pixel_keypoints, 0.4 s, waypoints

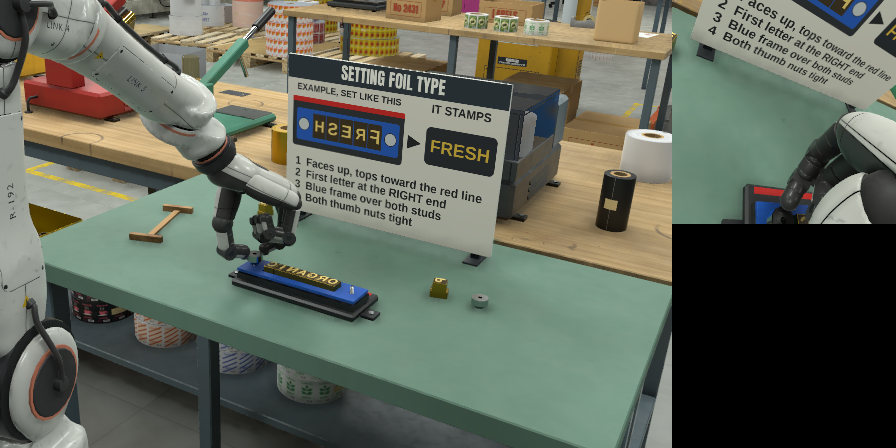R -127 54 1230, -5 93 37, 84 -16 52, 6, tips 24 46 154, 26 85 156, 9 61 100, -14 57 89, -30 56 81. Base. Camera 553, 4 -93 -37

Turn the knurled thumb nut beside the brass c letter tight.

R418445500411551507424552493t501508496i502490496m500500493r499501493l500502494 B500500500
